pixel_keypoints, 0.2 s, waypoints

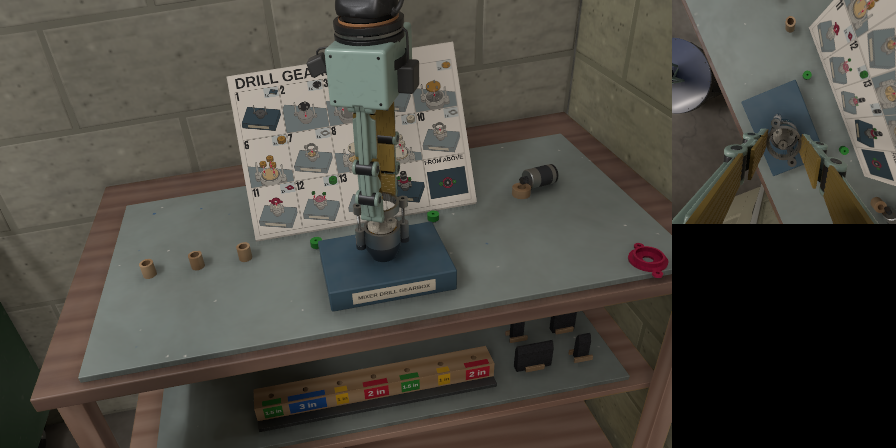R 65 -45 888, 10 82 57, 37 -56 74, 56. Camera 637, -11 -82 -56

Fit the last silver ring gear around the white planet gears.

R536348502534475505549439499
